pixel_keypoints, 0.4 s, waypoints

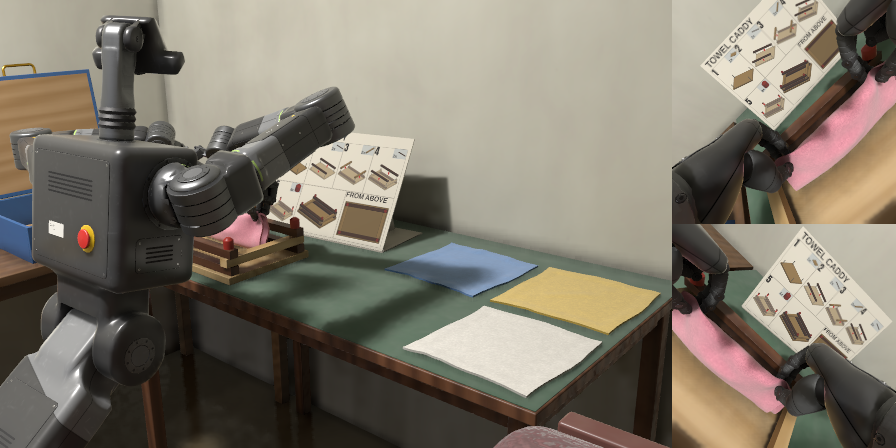R -192 -20 1739, 5 95 32, 55 -29 78, 2, tips 16 41 123, 23 59 125, 8 58 124, -10 43 56, -22 42 51. L -327 -45 1867, 6 95 31, -80 23 -55, 2, tips 16 -41 122, 22 -58 125, 5 -57 124, -10 -43 56, -22 -42 51. Base. Camera 1349, -3 -96 -29

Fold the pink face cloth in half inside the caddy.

R412420497416493499420490496t502523489i498485494m498488494r500500500l501499500 L366410497370478499374476497t503478489i498513495m500512494r500501500l500500500 B500500500
